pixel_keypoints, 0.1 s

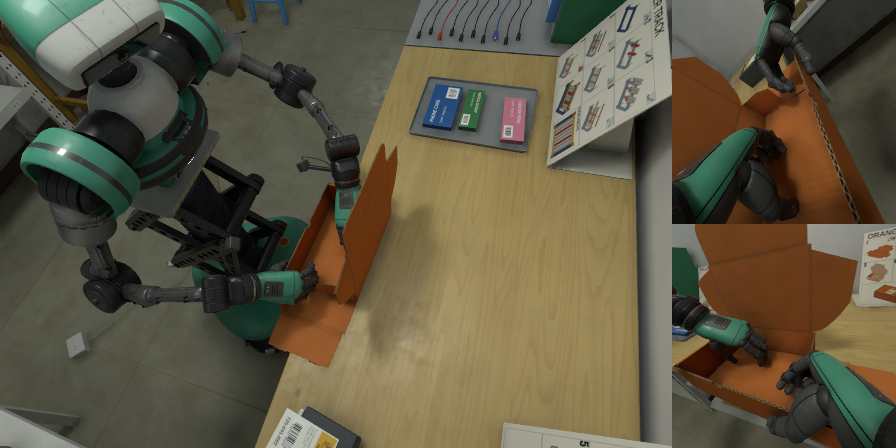R -77 99 940, 32 -23 92, 94 19 -28, 34, tips 15 15 124, 21 64 126, 4 64 126, -13 64 121, -28 66 109. L 43 20 1005, 29 52 81, 12 -85 51, 63, tips 9 -9 124, 21 -87 125, 4 -86 125, -12 -87 122, -28 -89 109. Base. Camera 889, -15 -50 -85

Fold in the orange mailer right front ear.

R444590502459559501477565503t500500500i500493500m500494500r500495500l500494500 L505476517519495514517533520t505501501i500502500m500500500r500500500l500501500 B500500500
